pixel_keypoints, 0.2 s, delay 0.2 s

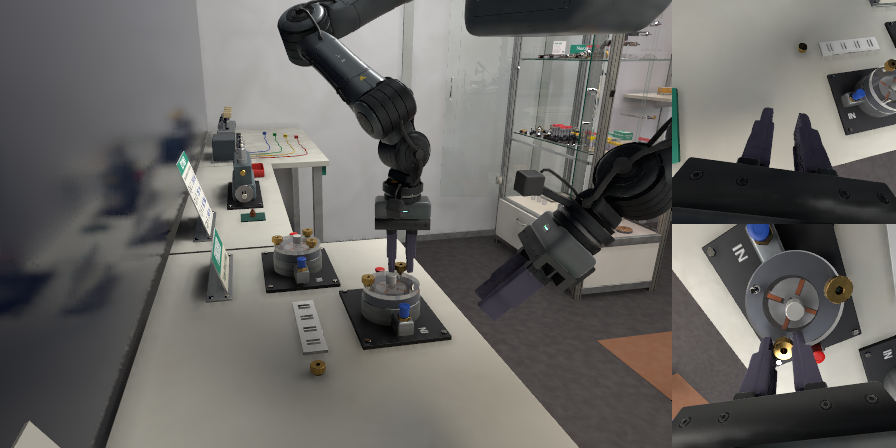R 118 72 905, 2 95 32, -100 -1 8, 21. L 193 94 619, -65 67 34, 17 -32 93, 26. Base. Camera 1299, -1 -95 -33

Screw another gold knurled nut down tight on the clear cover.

R565464500567561493560555507 L731515500 B500500500
